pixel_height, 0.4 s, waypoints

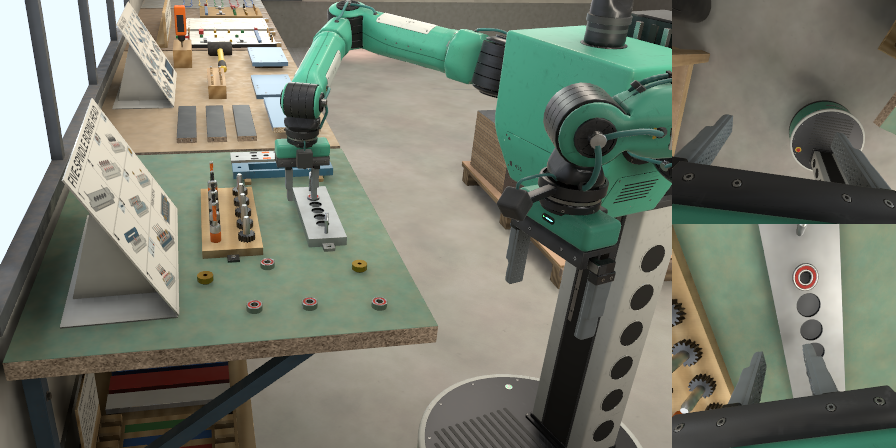R -52 608 1327, 1 100 1, 98 -1 19, 41. L 259 418 648, 0 100 0, -42 0 91, 110. Base. Camera 675, 2 46 89, 100 -4 0

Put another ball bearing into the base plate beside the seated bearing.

R277224066500500500500 L548297258500500500500 B500500500
